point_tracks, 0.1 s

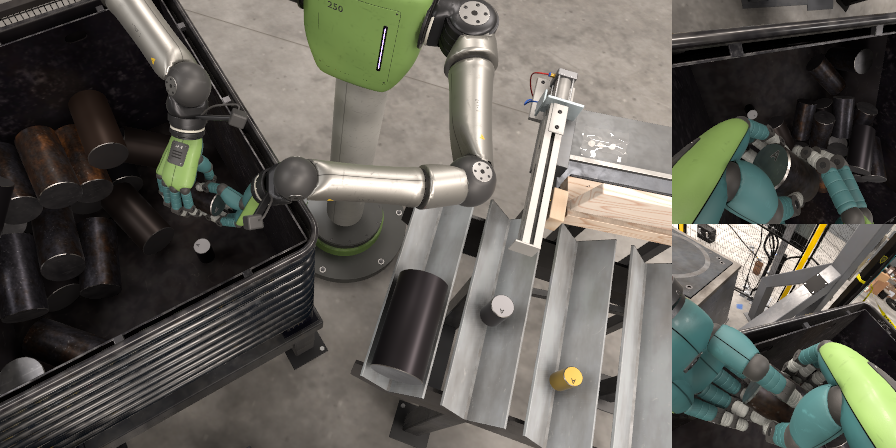R -254 -50 983, 11 48 87, -41 82 -40, 43, tips 16 19 124, 21 76 125, 3 76 125, -13 77 122, -28 85 109. L -249 -50 976, -91 -29 29, -1 -68 -73, 43, tips 15 -22 124, 21 -80 126, 4 -80 125, -12 -71 122, -27 -88 110. Camera 1492, 5 -43 -90
0: (178.5, 160.3, 0.878)
1: (210.5, 184.0, 0.995)
2: (193.6, 210.2, 0.970)
3: (0.016, 0.019, 0.124)
4: (0.021, 0.076, 0.125)
5: (0.003, 0.076, 0.125)
6: (-0.013, 0.077, 0.122)
7: (-0.028, 0.085, 0.109)
10: (258.8, 214.5, 0.941)
11: (200.6, 184.5, 0.953)
12: (207.1, 208.2, 0.999)
13: (0.015, -0.022, 0.124)
14: (0.021, -0.080, 0.126)
15: (0.004, -0.080, 0.125)
16: (-0.012, -0.071, 0.122)
17: (-0.027, -0.088, 0.110)

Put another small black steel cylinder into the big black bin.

0: (178.9, 159.4, 0.878)
1: (208.9, 186.2, 0.992)
2: (195.9, 206.3, 0.973)
3: (0.017, 0.049, 0.116)
4: (0.020, 0.059, 0.121)
5: (0.004, 0.068, 0.123)
6: (-0.013, 0.072, 0.121)
7: (-0.028, 0.084, 0.109)
10: (258.9, 214.1, 0.941)
11: (201.3, 187.0, 0.958)
12: (206.3, 205.1, 0.992)
13: (0.017, -0.034, 0.122)
14: (0.020, -0.068, 0.124)
15: (0.005, -0.072, 0.123)
17: (-0.028, -0.089, 0.110)
